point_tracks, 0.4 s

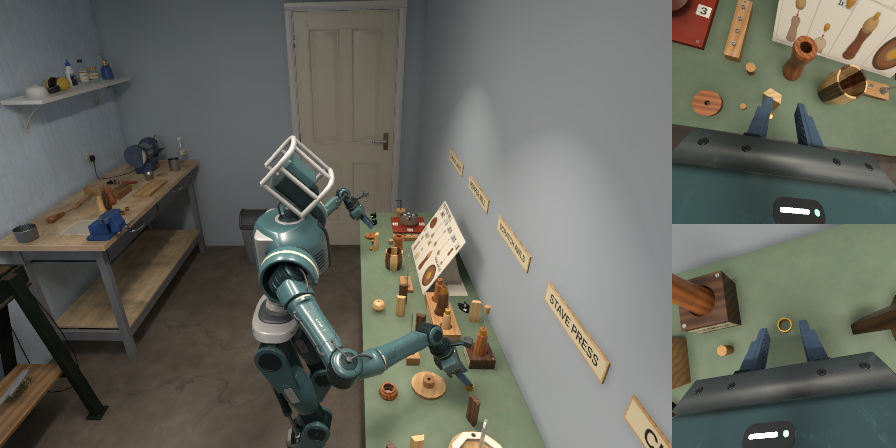R 407 478 1298, 61 72 34, -4 45 -89, 42. L 172 3 2055, 66 70 25, -5 39 -92, 32. Base. Camera 1076, -2 -89 -45
0: (444.1, 351.2, 1.258)
1: (461.6, 367.1, 1.326)
2: (466.4, 382.3, 1.271)
10: (353.8, 206.4, 2.024)
11: (369.6, 225.6, 2.031)
12: (369.3, 221.5, 2.079)
base: (0.000, 0.000, 0.000)

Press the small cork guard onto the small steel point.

0: (444.1, 351.1, 1.258)
1: (461.6, 367.0, 1.326)
2: (466.4, 382.2, 1.271)
10: (354.8, 215.0, 2.091)
11: (369.5, 233.2, 2.115)
12: (367.7, 228.7, 2.162)
